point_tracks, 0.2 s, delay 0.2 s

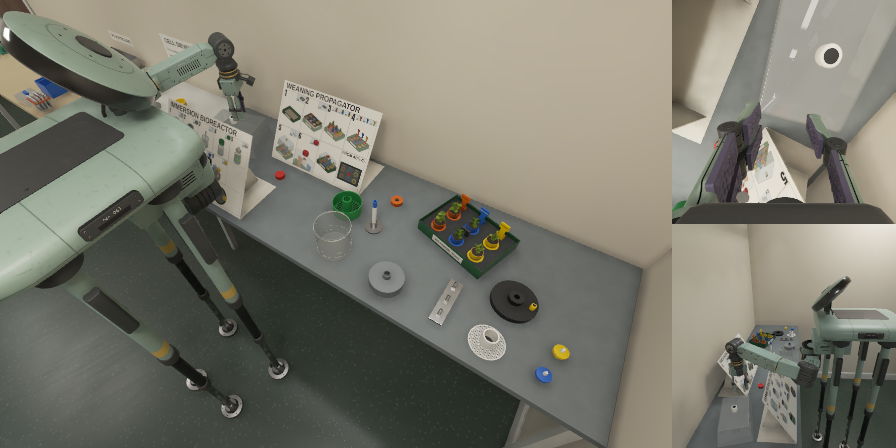R -364 -428 1338, 5 63 78, 9 -78 62, 48. Base. Camera 1736, -5 -63 -78
0: (230.8, 81.3, 1.245)
1: (237.2, 116.2, 1.317)
2: (241.9, 105.9, 1.359)
base: (0.000, 0.000, 0.000)

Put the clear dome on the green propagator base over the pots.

0: (230.9, 81.3, 1.245)
1: (237.3, 116.2, 1.317)
2: (242.0, 105.9, 1.359)
base: (0.009, 0.044, 0.000)
